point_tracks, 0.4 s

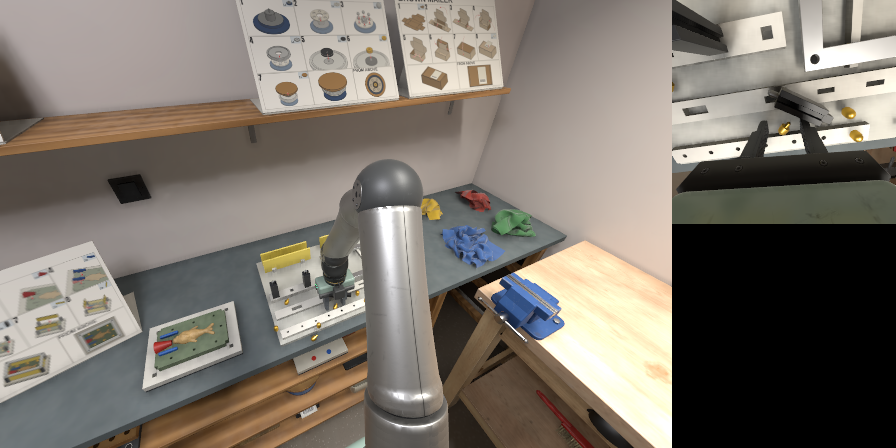R -4 256 849, 0 80 60, 94 -21 28, 45. Base. Camera 1604, 0 -80 -60
0: (333.8, 277.1, 0.778)
1: (324.4, 305.4, 0.840)
2: (343.2, 299.5, 0.859)
base: (0.000, 0.000, 0.000)

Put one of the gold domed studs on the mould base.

0: (333.9, 278.6, 0.780)
1: (325.3, 306.3, 0.844)
2: (342.4, 300.9, 0.861)
